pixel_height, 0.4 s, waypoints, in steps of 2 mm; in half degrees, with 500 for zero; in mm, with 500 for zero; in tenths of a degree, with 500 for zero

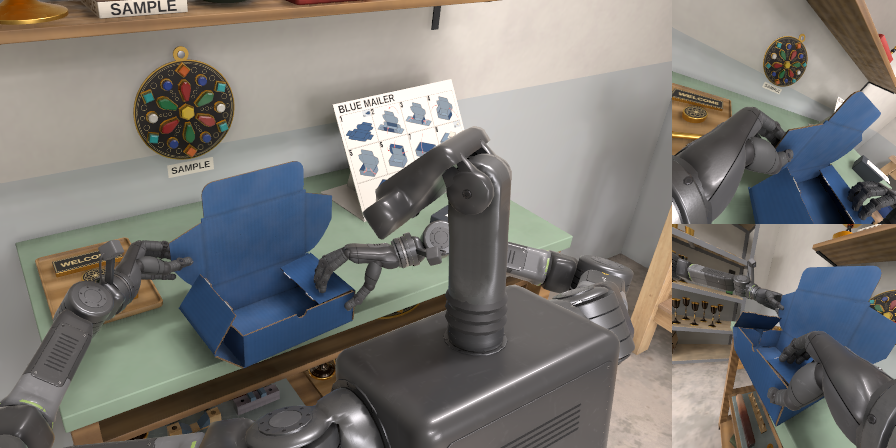R 26 697 927, -55 77 -34, -84 -52 18, 48, tips 17 16 125, 21 75 125, 5 82 126, -12 89 122, -28 82 109. L -252 616 911, 80 30 53, 51 13 -85, 0, tips 15 -40 123, 21 -54 125, 5 -51 125, -13 -49 121, -28 -50 109. Base. Camera 1569, 2 51 86, 100 -4 0

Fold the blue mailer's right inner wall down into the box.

R337293436501499492508t500495500i500504500m500505500r500505500l500504500 L183258477500500500500t497480491i499510495m500506497r501501499l500500500 B500500500
